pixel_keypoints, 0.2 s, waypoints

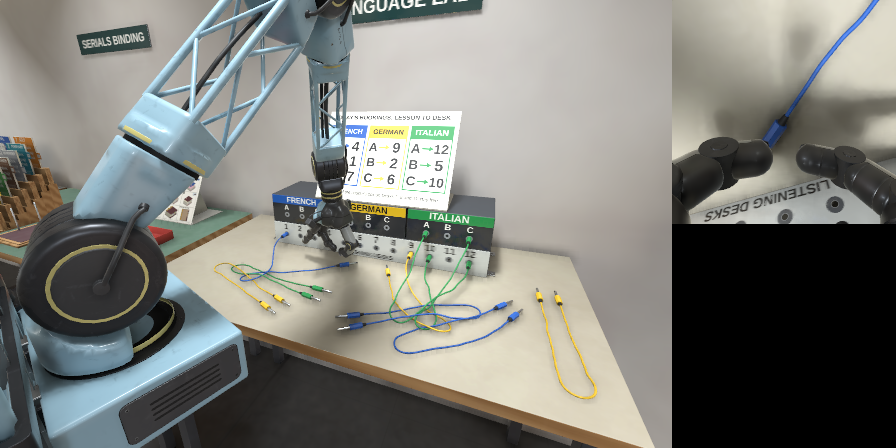R 6 85 1019, 10 89 45, -67 -28 69, 16, tips 0 -20 158, 30 123 159, 0 19 160, -30 122 159. Base. Camera 501, -2 -93 -36

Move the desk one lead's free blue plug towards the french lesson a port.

R496500511505556506496548513t500500500i500503498m500500500r500503497 B500500500
